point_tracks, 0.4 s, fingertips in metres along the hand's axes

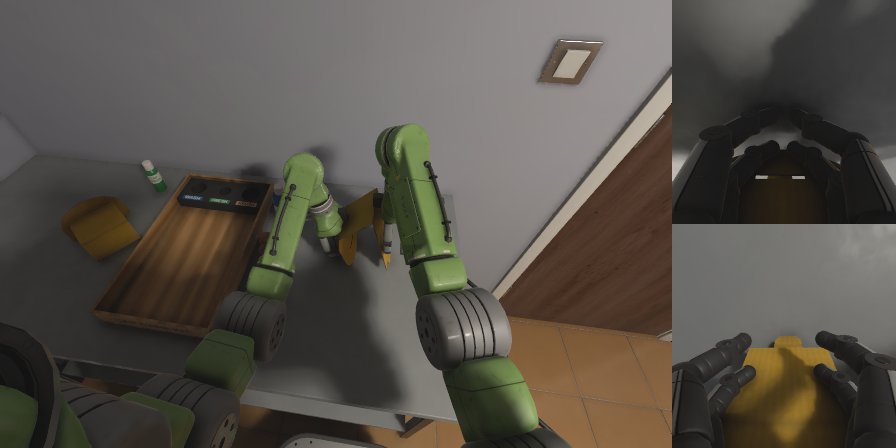R 143 30 736, 10 65 75, -16 76 -64, 60, tips 18 -38 147, 18 38 147, -18 38 147, -18 -38 147. L 19 60 799, 34 65 68, 16 -75 64, 7, tips 18 11 146, 18 -12 146, -18 -12 146, -18 11 146. Base. Camera 670, 0 -65 -76
0: (397.5, 199.9, 0.646)
1: (395.5, 222.8, 0.761)
2: (394.4, 249.0, 0.710)
3 thumb: (0.018, -0.038, 0.147)
4 index: (0.018, 0.038, 0.147)
5 middle: (-0.018, 0.038, 0.147)
6 ring: (-0.018, -0.038, 0.147)
10: (326.0, 215.0, 0.718)
11: (343.2, 242.0, 0.808)
12: (341.7, 250.2, 0.791)
13 thumb: (0.018, 0.011, 0.146)
14 index: (0.018, -0.012, 0.146)
15 middle: (-0.018, -0.012, 0.146)
16 ring: (-0.018, 0.011, 0.146)
base: (0.000, 0.000, 0.000)

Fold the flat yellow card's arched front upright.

0: (402.2, 202.6, 0.648)
1: (397.9, 225.2, 0.764)
2: (397.1, 251.4, 0.713)
6 ring: (-0.018, -0.038, 0.146)
10: (321.3, 213.7, 0.716)
11: (334.7, 241.1, 0.810)
12: (333.1, 249.3, 0.793)
13 thumb: (0.019, 0.011, 0.147)
15 middle: (-0.018, -0.011, 0.146)
16 ring: (-0.018, 0.011, 0.147)
